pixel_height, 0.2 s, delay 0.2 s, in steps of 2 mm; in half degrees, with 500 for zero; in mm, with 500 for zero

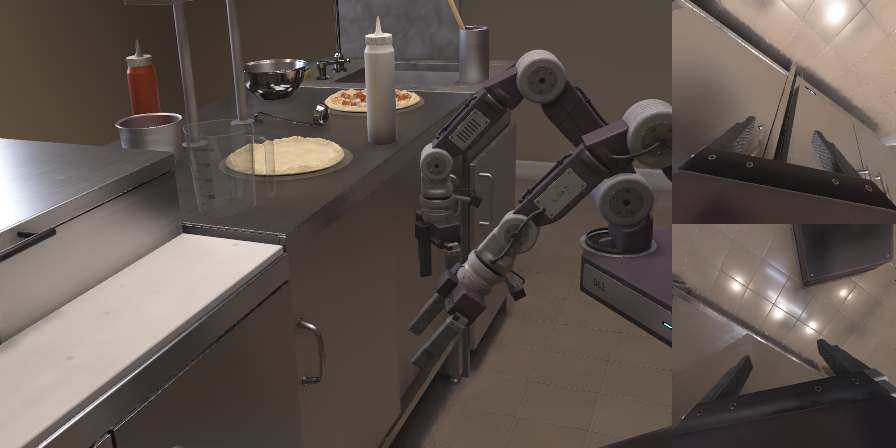R 174 732 1587, 0 100 0, 35 0 -94, 110. L 104 699 1266, -62 78 6, -3 5 -100, 96. Camera 1379, -2 35 94, 100 6 0

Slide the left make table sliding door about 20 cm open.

R438280323 L383346334503519529464
